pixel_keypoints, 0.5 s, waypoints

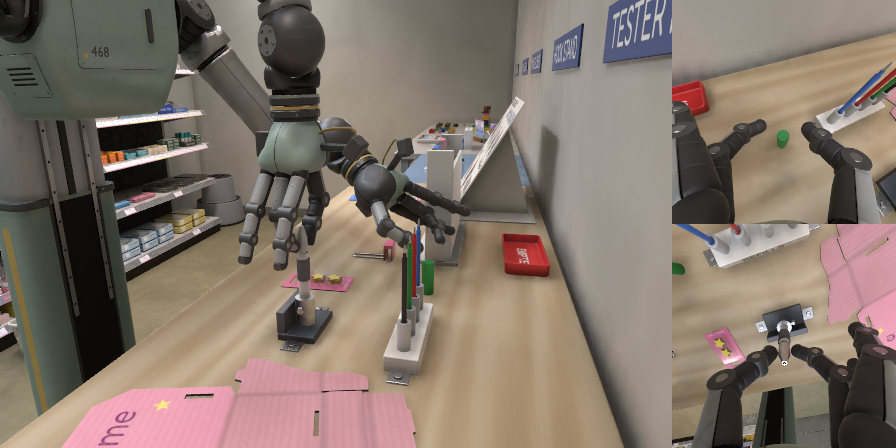R -44 16 624, 3 96 27, -49 25 -84, 15, tips 0 -17 144, 23 78 145, 0 16 146, -23 83 143. L 135 23 738, 59 71 -39, -70 22 -68, 40, tips 0 30 145, 23 -101 130, 0 -28 146, -23 -101 130. Camera 1134, -3 -96 -27

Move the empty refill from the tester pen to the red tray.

R460377501480518477449519523t500498501i500522487m500502501r500518487 L539442500575529498600514502t500500500i500499499m500500500r500499499
